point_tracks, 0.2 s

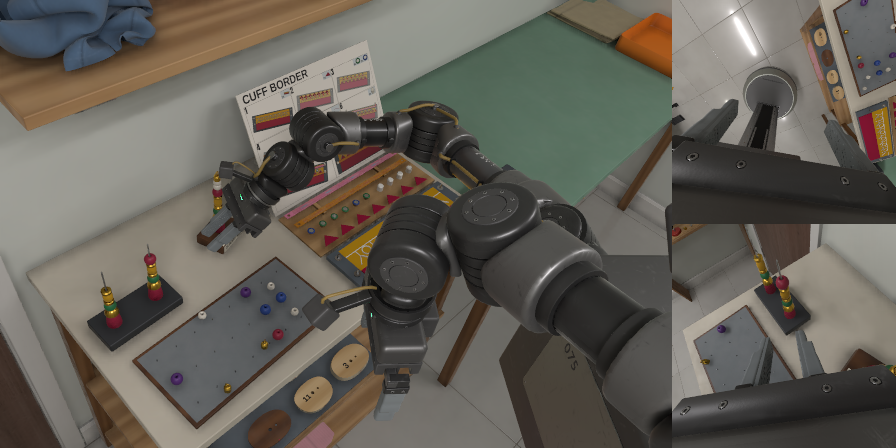R -238 27 1157, -73 63 27, -39 -70 59, 30. L 48 162 702, -12 68 73, -9 -74 67, 110. Base. Camera 1060, 12 -68 -73
0: (254.3, 196.7, 1.125)
1: (214.5, 246.4, 1.142)
2: (207.4, 227.6, 1.172)
10: (395.6, 301.8, 0.615)
11: (368.9, 315.0, 0.746)
12: (384.2, 414.8, 0.659)
base: (0.000, 0.000, 0.000)

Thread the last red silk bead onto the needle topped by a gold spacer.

0: (280.4, 187.4, 1.137)
1: (242.9, 238.9, 1.152)
2: (233.2, 220.9, 1.180)
10: (395.7, 302.0, 0.615)
11: (368.9, 315.2, 0.746)
12: (384.2, 415.0, 0.659)
base: (0.000, 0.000, 0.001)
